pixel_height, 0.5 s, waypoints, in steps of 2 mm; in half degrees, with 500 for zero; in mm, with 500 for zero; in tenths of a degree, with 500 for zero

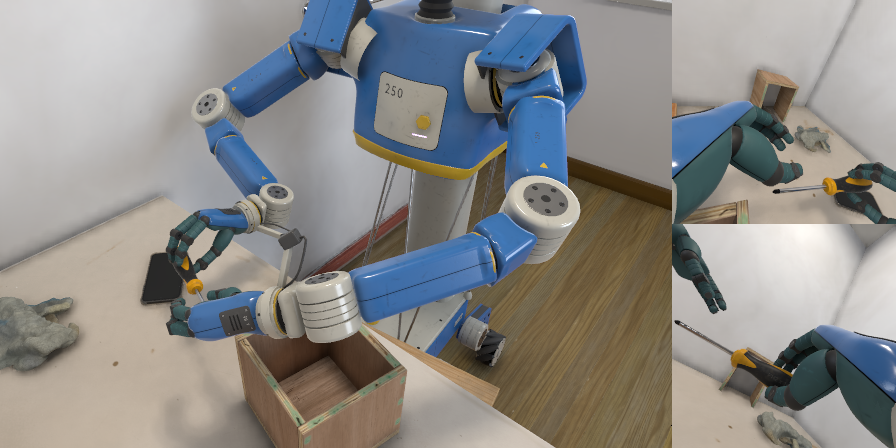R -262 583 677, -54 49 -68, -43 -86 -27, 26, tips 16 25 124, 24 65 125, 7 66 125. L -196 526 522, -51 48 71, 81 0 59, 30, tips 15 -24 125, 24 -69 126, 6 -69 125. Base. Camera 1443, 0 59 81, 100 0 0

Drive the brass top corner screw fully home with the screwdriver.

R187263432498496505485t501517495i499494498m499490496 L198302459t500500500i500500500m500500500 B500500500
